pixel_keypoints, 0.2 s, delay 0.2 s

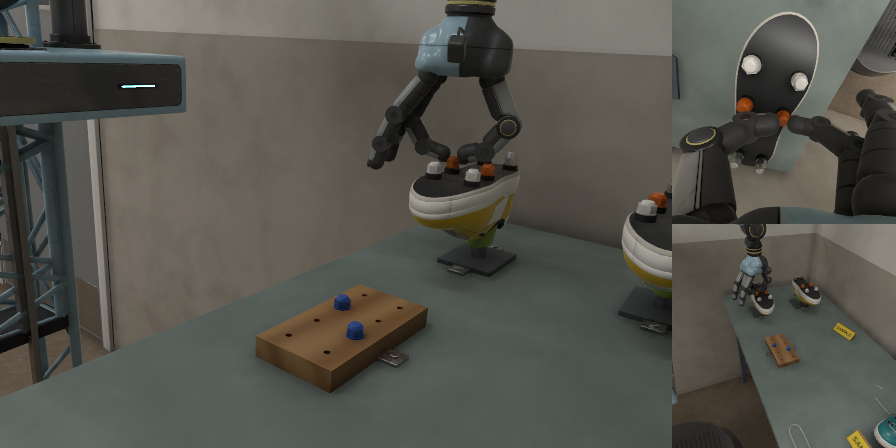R 152 -84 738, -5 95 30, -93 -16 33, 8, tips 0 -17 158, 30 94 176, 0 14 160, -30 94 176. Camera 1083, 6 -95 -30

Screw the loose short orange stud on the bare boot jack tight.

R626259499623402500605400497i500501500r500501500
